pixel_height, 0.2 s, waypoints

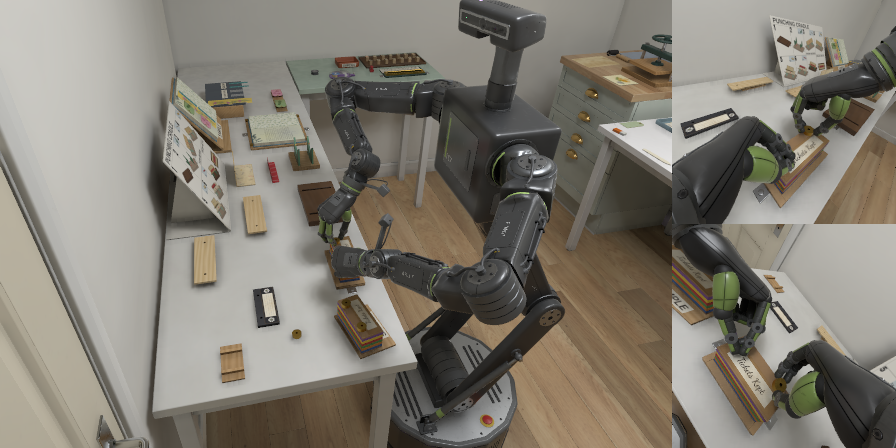R 6 845 1073, 0 100 0, -80 0 -59, 16, tips 14 30 124, 24 60 125, 6 62 126, -10 42 58, -22 41 52. L 45 848 992, 14 71 69, 98 1 -21, 0, tips 17 -42 124, 24 -51 126, 6 -46 120, -10 -41 61, -22 -40 55. Base. Camera 927, 0 60 80, 100 -1 0

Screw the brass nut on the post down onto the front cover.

R334238081500556500485t502506498i499497499m500494498r500500500l500500500 L351263063499500498500t500496499i500502499m500496505r501501501l500500500 B500500500
